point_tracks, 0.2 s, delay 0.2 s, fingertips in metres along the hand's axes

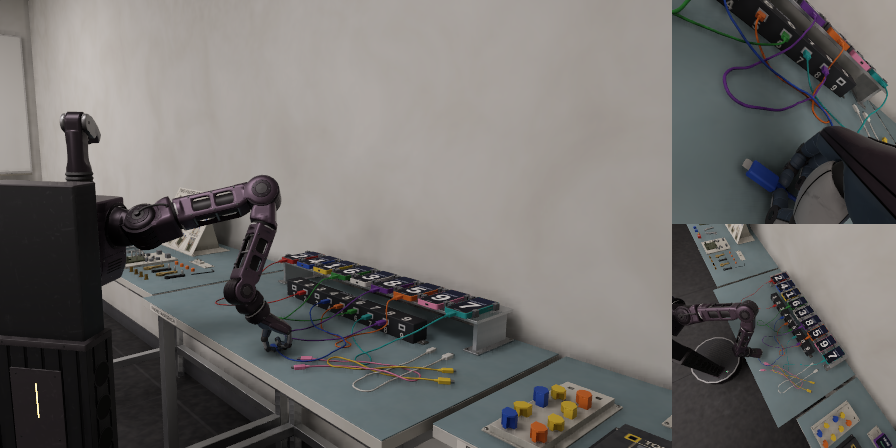R -150 331 1450, -1 98 17, 94 -5 34, 0, tips 15 30 91, 16 45 92, 5 37 62, -8 34 56, -18 33 50. Base. Camera 569, 1 -99 -17
0: (276.4, 306.8, 1.429)
1: (273.0, 352.0, 1.446)
2: (280.5, 351.0, 1.453)
3 thumb: (0.015, 0.030, 0.091)
4 index: (0.016, 0.045, 0.092)
5 middle: (0.005, 0.037, 0.062)
6 ring: (-0.008, 0.034, 0.056)
7 little: (-0.018, 0.033, 0.050)
base: (0.000, 0.000, 0.000)

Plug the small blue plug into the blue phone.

0: (276.3, 307.8, 1.429)
1: (272.8, 353.1, 1.446)
2: (280.5, 352.0, 1.453)
3 thumb: (0.016, 0.044, 0.083)
4 index: (0.019, 0.032, 0.084)
5 middle: (0.005, 0.037, 0.058)
6 ring: (-0.008, 0.034, 0.052)
7 little: (-0.017, 0.033, 0.047)
